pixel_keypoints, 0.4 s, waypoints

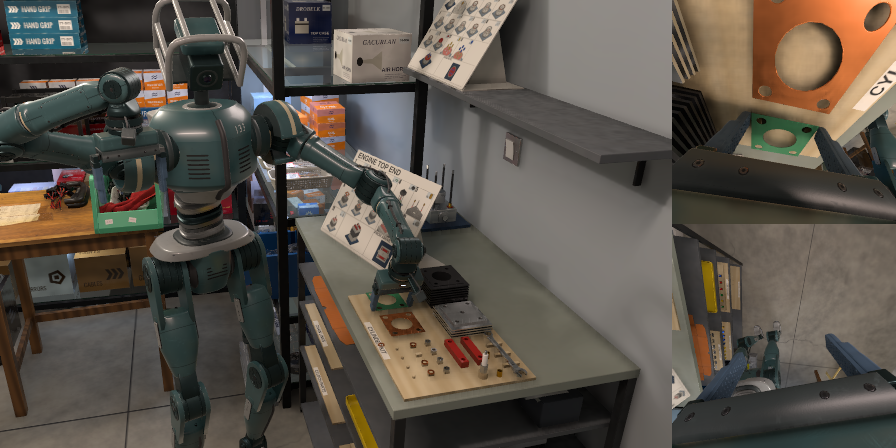R -406 -66 1214, -1 92 40, -82 22 -53, 110. L 145 208 1581, -12 70 71, -97 8 -24, 90. Base. Camera 842, 1 -92 -40

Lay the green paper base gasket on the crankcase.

R291362500 L563569498536617498573610498 B500500500
